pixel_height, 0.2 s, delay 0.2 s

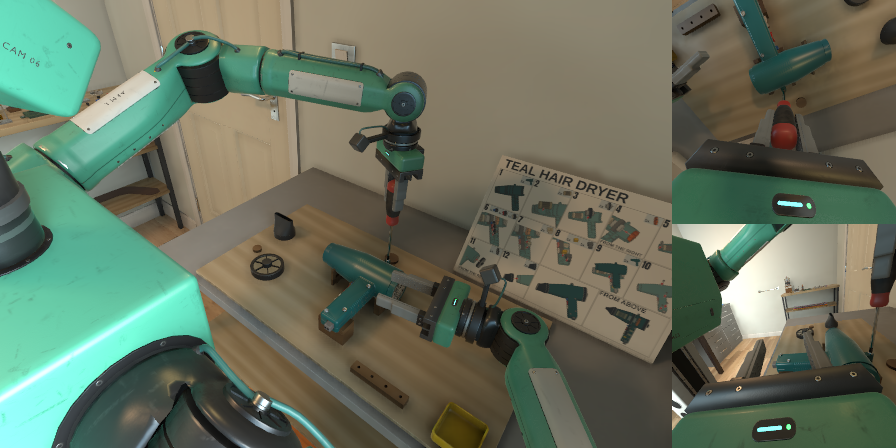R 104 475 472, -87 0 49, 49 1 87, 56. L 124 409 657, 1 100 0, -31 1 95, 29. Base. Camera 651, 1 58 81, 100 -2 0

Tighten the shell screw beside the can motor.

R390288176500500500500 L392200240499544501471 B500500500
